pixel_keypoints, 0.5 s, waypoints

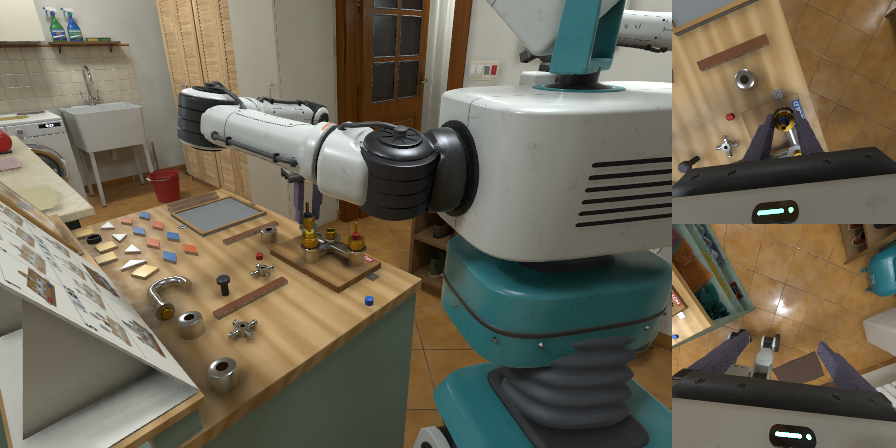R 460 -168 861, 2 91 42, 98 -10 16, 128. L -73 -21 978, -8 83 55, 84 -24 48, 36. Base. Camera 481, -2 -91 -42

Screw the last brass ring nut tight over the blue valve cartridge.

R712306500 L473423500482482502460490497 B500500500
